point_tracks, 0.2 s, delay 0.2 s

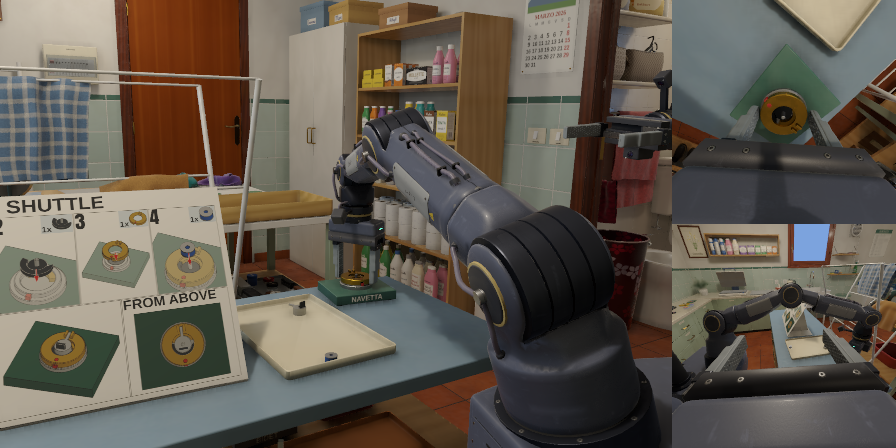R 430 -145 924, -94 12 -33, -35 -25 90, 110. L 43 107 1194, 0 97 23, -86 -11 50, 72. Base. Camera 385, 1 -98 -20
0: (650.8, 130.1, 0.963)
1: (628.3, 139.8, 0.865)
2: (567.6, 130.9, 0.982)
10: (355.4, 218.4, 1.167)
11: (336.5, 270.0, 1.217)
12: (374.4, 276.8, 1.171)
base: (0.000, 0.000, 0.000)

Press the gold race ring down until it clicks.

0: (651.0, 130.0, 0.963)
1: (628.4, 139.8, 0.865)
2: (567.6, 130.8, 0.982)
10: (355.6, 217.1, 1.169)
11: (335.2, 269.3, 1.214)
12: (375.3, 274.7, 1.178)
